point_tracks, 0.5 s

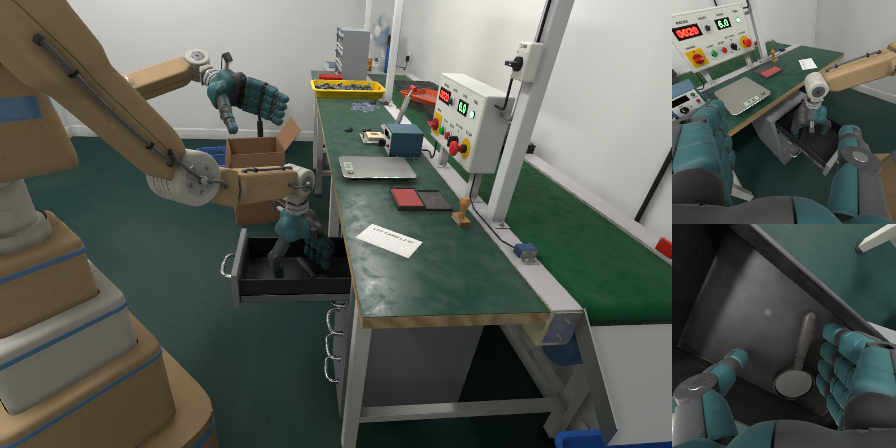R -108 114 1110, -3 85 52, 76 -32 56, 107, tips 0 -68 181, 43 65 183, 14 65 183, -14 65 183, -43 65 183. L -234 -316 1123, 72 66 -21, -61 47 -64, 156, tips 0 97 180, 43 -93 183, 14 -93 183, -14 -93 183, -43 -93 183. Camera 715, 5 -86 -51
0: (296.9, 227.3, 1.048)
1: (279.5, 270.7, 1.074)
2: (315.2, 254.2, 1.146)
3: (0.000, -0.068, 0.181)
4: (0.043, 0.065, 0.183)
5: (0.014, 0.065, 0.183)
6: (-0.014, 0.065, 0.183)
7: (-0.043, 0.065, 0.183)
10: (228.5, 92.3, 1.149)
11: (232.1, 124.9, 1.067)
12: (276.7, 107.8, 1.180)
13: (0.000, 0.097, 0.180)
14: (0.043, -0.093, 0.183)
15: (0.014, -0.093, 0.183)
16: (-0.014, -0.093, 0.183)
17: (-0.043, -0.093, 0.183)

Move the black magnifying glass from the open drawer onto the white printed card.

0: (296.4, 233.2, 1.058)
1: (284.3, 273.8, 1.094)
2: (309.8, 261.5, 1.147)
3: (0.000, -0.050, 0.181)
4: (0.043, 0.056, 0.183)
5: (0.014, 0.043, 0.183)
6: (-0.014, 0.043, 0.183)
7: (-0.043, 0.043, 0.183)
10: (228.5, 92.3, 1.149)
11: (232.1, 125.0, 1.067)
12: (276.7, 107.8, 1.180)
